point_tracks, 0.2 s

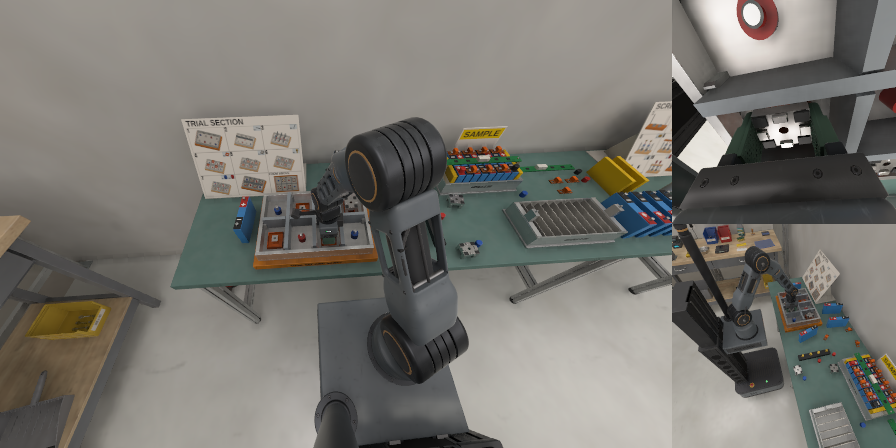R -26 31 766, -1 56 83, -7 -83 56, 54. Base. Head -5 56. Camera 718, 0 -56 -83
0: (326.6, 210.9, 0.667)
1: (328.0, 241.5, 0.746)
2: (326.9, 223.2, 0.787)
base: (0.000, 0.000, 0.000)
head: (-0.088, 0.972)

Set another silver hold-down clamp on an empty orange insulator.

0: (326.5, 211.0, 0.667)
1: (327.9, 240.2, 0.749)
2: (326.9, 224.3, 0.784)
head: (-0.089, 0.970)
